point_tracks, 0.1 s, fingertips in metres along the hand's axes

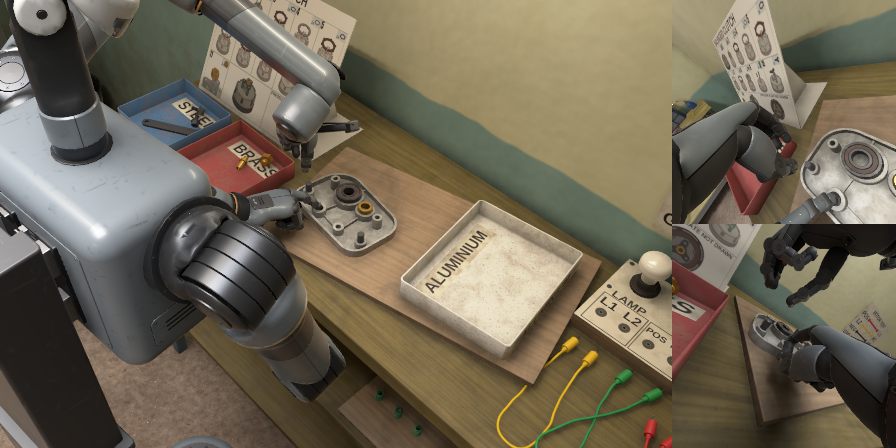R -85 5 1321, 35 52 78, 86 -52 -4, 0, tips 36 77 95, 30 110 121, 6 40 65, -13 37 59. L -62 -127 1318, 0 66 75, 19 74 -64, 25, tips 17 -26 124, 25 -68 125, 6 -68 124, -13 -40 67. Camera 969, 2 -70 -72
0: (264.0, 190.6, 1.228)
1: (286.3, 228.1, 1.322)
2: (295.2, 222.8, 1.321)
3 thumb: (0.036, 0.077, 0.095)
4 index: (0.030, 0.110, 0.121)
5 middle: (0.006, 0.040, 0.065)
6 ring: (-0.013, 0.037, 0.059)
10: (300.5, 107.8, 1.227)
11: (304.5, 164.8, 1.303)
12: (300.7, 148.8, 1.332)
13 thumb: (0.017, -0.026, 0.124)
14 index: (0.025, -0.068, 0.125)
15 middle: (0.006, -0.068, 0.124)
16 ring: (-0.013, -0.040, 0.067)

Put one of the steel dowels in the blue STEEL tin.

0: (265.4, 192.3, 1.234)
1: (286.0, 231.1, 1.326)
2: (295.1, 225.8, 1.326)
4 index: (0.027, 0.088, 0.125)
10: (307.8, 117.3, 1.238)
11: (309.4, 174.6, 1.310)
12: (306.8, 158.7, 1.341)
13 thumb: (0.017, -0.026, 0.123)
16 ring: (-0.013, -0.040, 0.066)
